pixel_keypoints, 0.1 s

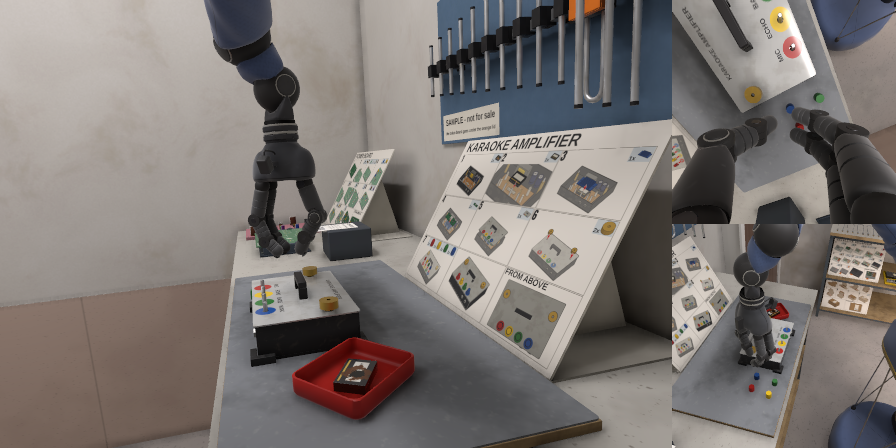R -81 34 735, 7 99 16, -94 1 33, 17, tips 0 -20 177, 15 19 178, -15 19 178. Base. Camera 252, -7 -98 -16

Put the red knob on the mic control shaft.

R446438549462533556441535541t500500500i500500500m500500500 B500500500
